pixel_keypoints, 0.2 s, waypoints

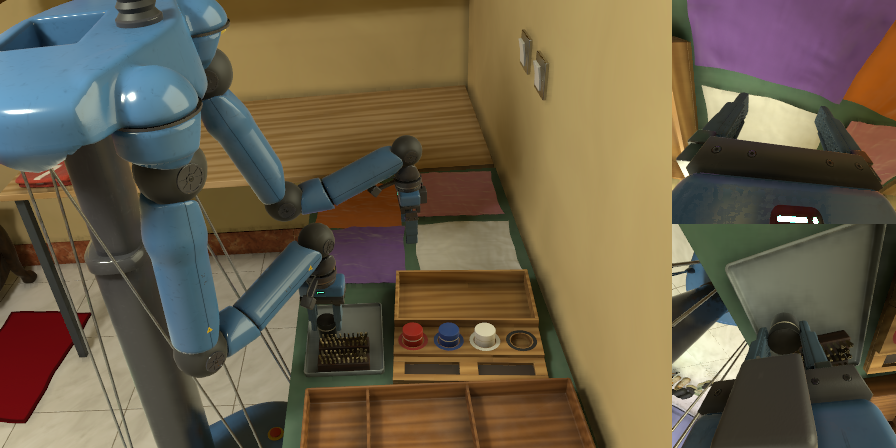R -21 221 1465, 9 84 54, 99 -2 -13, 43. L 190 10 1704, 9 84 54, -4 -54 84, 94. Base. Camera 1798, -9 -84 -54

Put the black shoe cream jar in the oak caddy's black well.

R484583499477646499502646500 L570445500
